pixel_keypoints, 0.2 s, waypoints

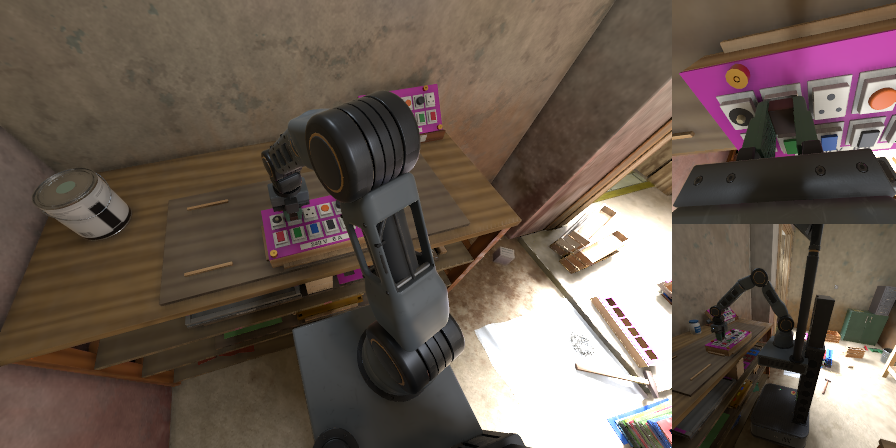R -122 -32 744, -1 58 82, 96 -23 17, 22. Base. Camera 678, 0 -58 -82

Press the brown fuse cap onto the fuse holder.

R451444521454488521460486516 B500500500
